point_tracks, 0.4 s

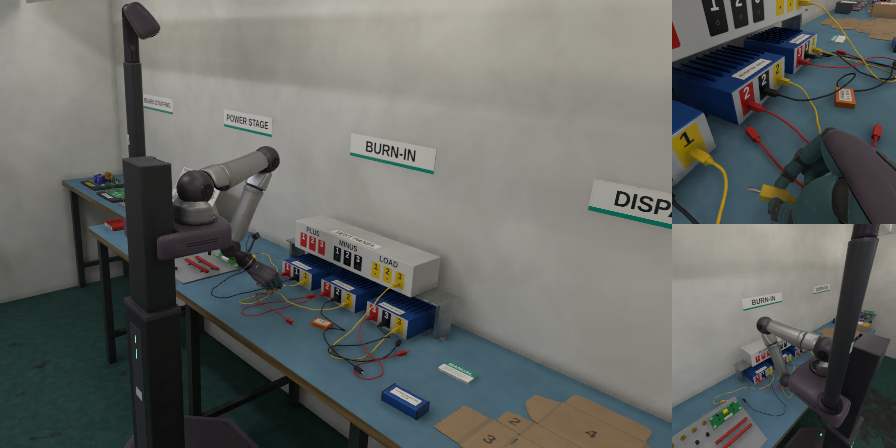R -228 237 2037, 30 66 69, 80 22 -56, 0, tips 15 37 124, 17 60 125, 7 44 64, -9 41 57, -21 40 52. Base. Camera 887, 5 -95 -29
0: (263.4, 265.7, 1.955)
1: (273.6, 284.0, 2.043)
2: (277.5, 285.5, 2.032)
3: (0.015, 0.037, 0.124)
4: (0.017, 0.060, 0.125)
5: (0.007, 0.044, 0.064)
6: (-0.009, 0.041, 0.057)
7: (-0.021, 0.040, 0.052)
base: (0.000, 0.000, 0.000)

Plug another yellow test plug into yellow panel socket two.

0: (264.0, 259.1, 1.951)
1: (274.4, 277.7, 2.039)
2: (278.2, 279.2, 2.028)
3: (0.017, 0.052, 0.119)
4: (0.019, 0.045, 0.119)
5: (0.007, 0.045, 0.063)
6: (-0.010, 0.043, 0.056)
7: (-0.022, 0.042, 0.051)
